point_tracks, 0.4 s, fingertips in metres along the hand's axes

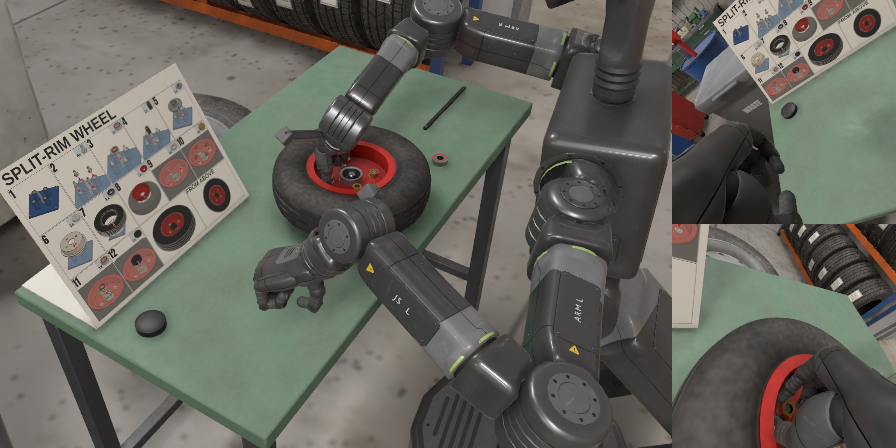R -22 -88 1397, -1 75 66, -21 -65 73, 6, tips 16 33 124, 15 64 126, 6 44 74, -10 40 66, -21 39 60. L -66 117 1033, 0 75 66, 92 26 -29, 9, tips 18 -30 106, 18 -65 108, 6 -43 74, -10 -40 66, -22 -39 59. Base. Camera 940, 0 -75 -66
0: (323.4, 125.9, 1.318)
1: (325.0, 181.8, 1.387)
2: (322.3, 173.8, 1.406)
3 thumb: (0.016, 0.033, 0.124)
4 index: (0.015, 0.064, 0.126)
5 middle: (0.006, 0.044, 0.074)
6 ring: (-0.010, 0.040, 0.066)
7 little: (-0.021, 0.039, 0.060)
10: (285.7, 243.3, 0.954)
11: (298.6, 307.2, 1.029)
12: (280.1, 301.3, 1.038)
13 thumb: (0.018, -0.030, 0.106)
14 index: (0.018, -0.065, 0.108)
15 middle: (0.006, -0.043, 0.074)
16 ring: (-0.010, -0.040, 0.066)
17 little: (-0.022, -0.039, 0.059)
base: (0.000, 0.000, 0.000)

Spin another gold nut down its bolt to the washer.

0: (333.8, 123.6, 1.324)
1: (334.9, 179.7, 1.393)
2: (331.8, 171.2, 1.413)
3 thumb: (0.015, 0.030, 0.125)
4 index: (0.015, 0.062, 0.125)
5 middle: (0.007, 0.044, 0.074)
7 little: (-0.021, 0.039, 0.059)
10: (286.3, 242.9, 0.954)
11: (299.1, 306.8, 1.029)
12: (280.5, 300.8, 1.038)
14 index: (0.018, -0.064, 0.108)
